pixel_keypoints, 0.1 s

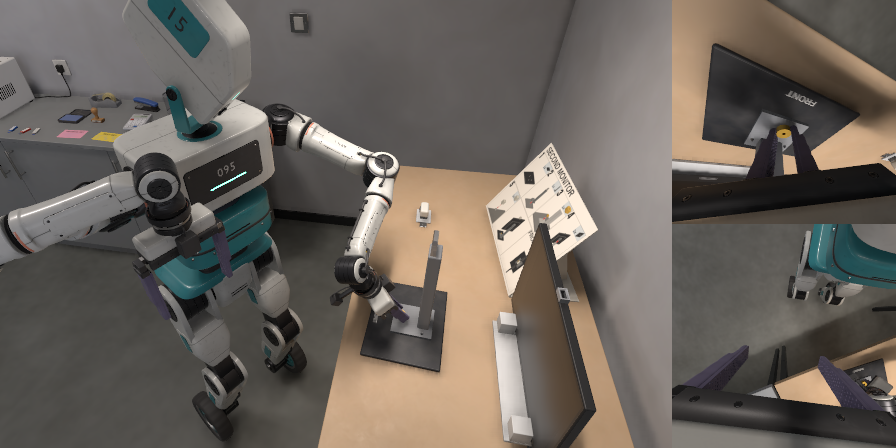R -267 126 827, 3 76 65, 68 -49 54, 128. L 171 235 1147, 53 51 68, -36 -59 72, 25. Base. Camera 965, -2 -76 -65

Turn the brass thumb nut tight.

R345528500326631500392565500 L540592519563626493564635508 B500500500
